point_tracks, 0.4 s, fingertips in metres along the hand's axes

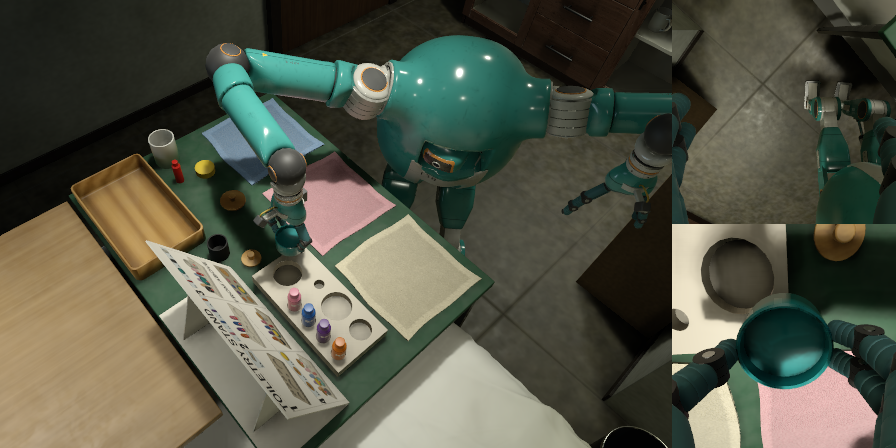R -105 27 1156, -5 58 81, -67 -63 41, 60, tips 0 -40 146, 12 38 147, -12 38 147. L 571 -21 1078, -5 58 81, -99 -13 3, 126, tips 0 75 145, 12 -74 147, -12 -74 147. Base. Camera 1057, 5 -58 -81
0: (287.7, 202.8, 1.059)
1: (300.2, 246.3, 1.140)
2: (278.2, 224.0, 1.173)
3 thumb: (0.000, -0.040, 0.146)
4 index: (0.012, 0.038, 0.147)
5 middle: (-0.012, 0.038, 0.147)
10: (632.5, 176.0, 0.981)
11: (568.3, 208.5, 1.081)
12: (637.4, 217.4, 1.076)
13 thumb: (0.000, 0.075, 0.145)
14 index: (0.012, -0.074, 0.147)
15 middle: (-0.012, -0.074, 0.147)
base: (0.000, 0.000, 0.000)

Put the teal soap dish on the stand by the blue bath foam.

0: (309.4, 225.9, 1.027)
1: (318.4, 266.9, 1.111)
2: (299.5, 247.7, 1.137)
3 thumb: (0.000, -0.026, 0.144)
4 index: (0.012, 0.026, 0.145)
5 middle: (-0.012, 0.027, 0.146)
10: (632.7, 175.9, 0.981)
11: (568.5, 208.4, 1.081)
12: (637.5, 217.3, 1.076)
